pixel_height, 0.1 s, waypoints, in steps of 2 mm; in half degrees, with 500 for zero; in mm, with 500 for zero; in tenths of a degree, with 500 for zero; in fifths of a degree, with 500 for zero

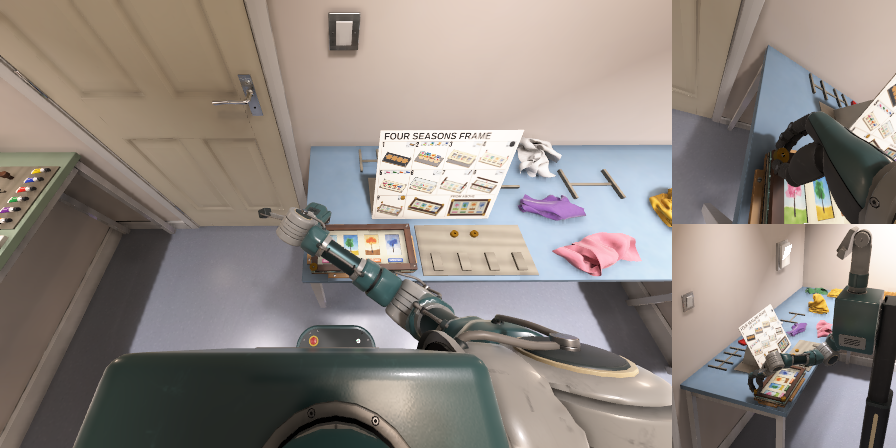R -74 662 345, -1 100 1, 34 -1 94, 16, tips 15 32 124, 23 61 124, 6 64 125, -10 43 56, -22 42 51. Base. Head 0 62. Camera 1495, 0 88 47, 100 0 0

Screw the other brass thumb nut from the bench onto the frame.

R312224418500495500486t500501500i500500500m500500500r500500500l501499501 B500500500 E498499
